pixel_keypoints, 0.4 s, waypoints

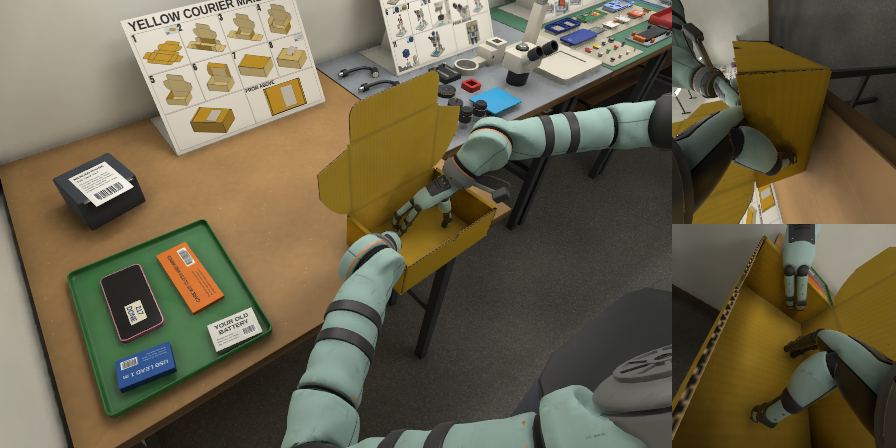R 171 6 876, -2 69 72, -98 15 -16, 81, tips 14 -5 103, 18 89 104, 3 90 105. L 56 48 809, -42 11 90, -78 45 -42, 3, tips 10 -33 103, 18 -49 104, 3 -50 104. Base. Camera 647, 0 -69 -72

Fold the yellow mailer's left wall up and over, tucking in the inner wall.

R595440509608501506563513509t500499501i500500500m502495502 L567541516525548513533541511t500500499i500500499m499500500 B500500500
